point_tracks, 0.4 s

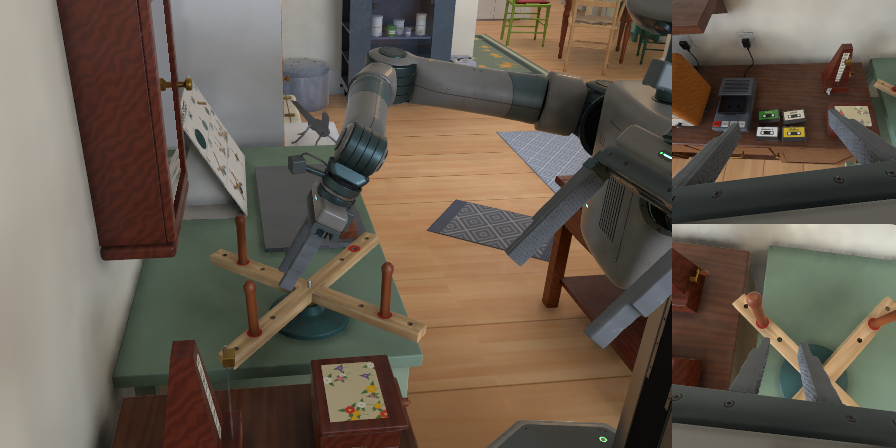R -84 88 1129, -48 80 36, -8 -45 89, 42. L 213 61 623, -67 72 18, -27 -46 84, 128. Base. Camera 743, 1 -89 -46
0: (319.2, 218.0, 1.085)
1: (287.0, 282.8, 1.101)
2: (286.4, 264.4, 1.156)
10: (651.1, 195.0, 0.601)
11: (517.2, 248.0, 0.685)
12: (604.7, 333.0, 0.561)
base: (0.000, 0.000, 0.000)

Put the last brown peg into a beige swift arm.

0: (337.5, 181.7, 1.172)
1: (308.0, 242.0, 1.193)
2: (308.7, 226.5, 1.247)
10: (650.7, 194.8, 0.602)
11: (516.9, 247.9, 0.686)
12: (604.4, 332.6, 0.561)
